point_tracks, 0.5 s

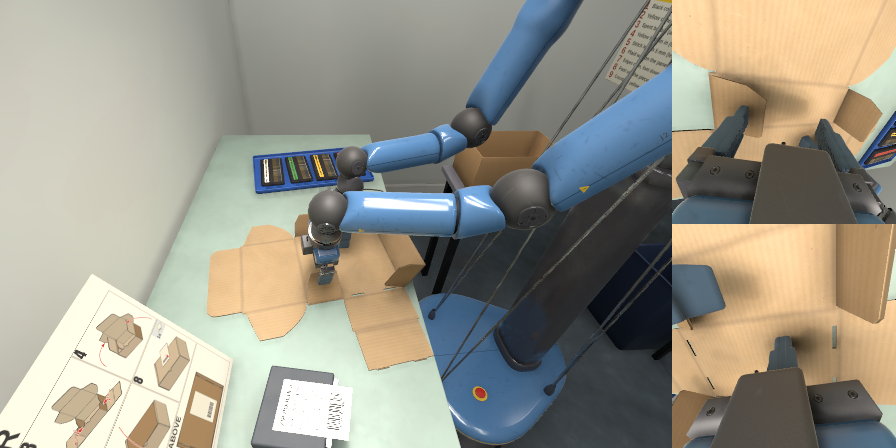R 20 50 890, -8 87 49, -24 -50 83, 0. L -38 85 791, -11 48 87, -21 -87 46, 93. Base. Camera 635, 2 -76 -65
0: (346.8, 201.3, 0.831)
1: (343.5, 243.8, 0.881)
2: (341.5, 239.7, 0.898)
10: (323.2, 236.2, 0.687)
11: (314.7, 237.7, 0.817)
12: (323.7, 281.5, 0.765)
base: (0.000, 0.000, 0.000)

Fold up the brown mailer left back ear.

0: (347.1, 203.9, 0.836)
1: (343.8, 246.0, 0.887)
2: (341.8, 241.9, 0.903)
10: (317.3, 242.7, 0.644)
11: (312.4, 260.8, 0.764)
12: (321.6, 298.8, 0.695)
